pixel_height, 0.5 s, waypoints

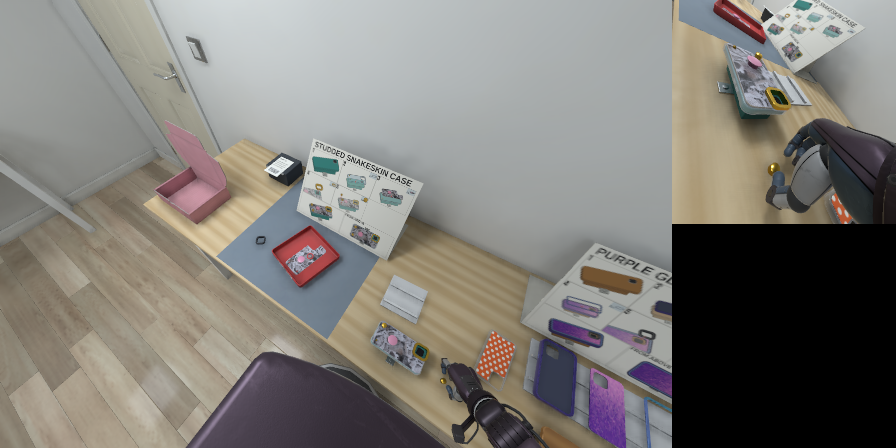R 291 756 45, -5 100 3, -7 -3 100, 13, tips 14 22 90, 14 57 92, 5 36 62, -8 33 55, -18 33 50. Base. Camera 770, 0 80 60, 100 0 0

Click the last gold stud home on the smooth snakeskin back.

R442380000500500500501t500500500i500500500m500500500r500500500l500500500 B500500500
